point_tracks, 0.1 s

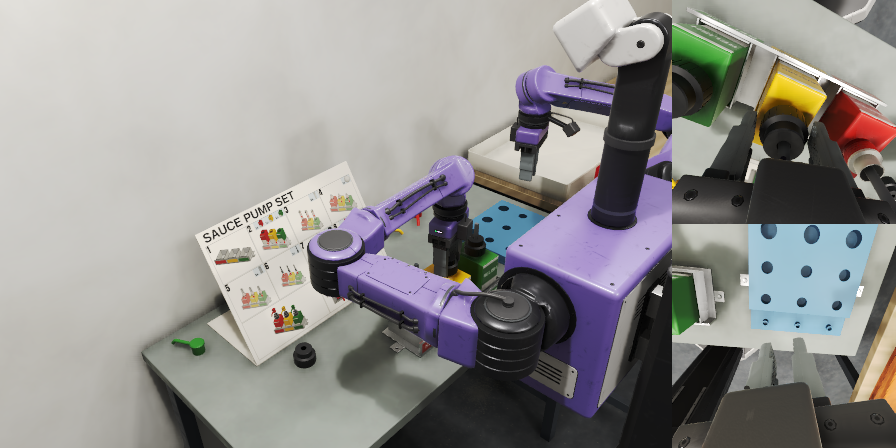R 447 -120 1428, 6 84 54, 51 -49 70, 20. L 238 82 1307, 6 84 54, -54 48 -69, 55. Base. Camera 925, -7 -84 -54
0: (532.3, 123.9, 1.363)
1: (524.1, 175.2, 1.414)
2: (529.2, 167.8, 1.442)
10: (448.3, 213.9, 1.242)
11: (438.8, 270.9, 1.282)
12: (453.4, 252.4, 1.333)
base: (0.000, 0.000, 0.000)

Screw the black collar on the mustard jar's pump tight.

0: (532.4, 124.0, 1.363)
1: (524.2, 175.4, 1.414)
2: (529.3, 167.9, 1.442)
10: (448.2, 213.9, 1.243)
11: (448.4, 272.1, 1.276)
12: (444.2, 251.3, 1.339)
